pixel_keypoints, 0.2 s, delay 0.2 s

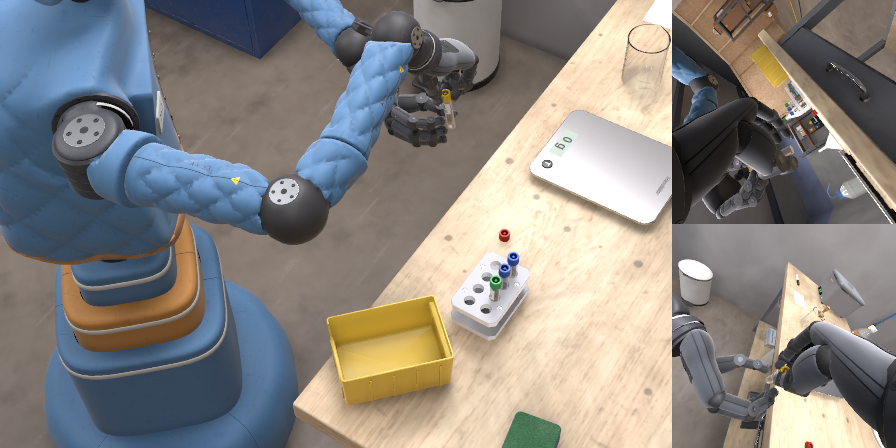R 170 -206 1763, 7 62 78, 79 -52 34, 6, tips 16 35 124, 24 55 124, 6 59 123, -14 43 56. L 173 -163 1818, 92 26 -29, 38 -74 55, 31, tips 17 -23 124, 26 -70 125, 6 -71 124, -15 -71 121. Camera 1409, -7 -62 -78

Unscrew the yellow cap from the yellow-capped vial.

R607218500601308500611300499t503529487i499489495m500481489r500500500 L540321498613333497605359500t500497500i500504500m500505500r500505500
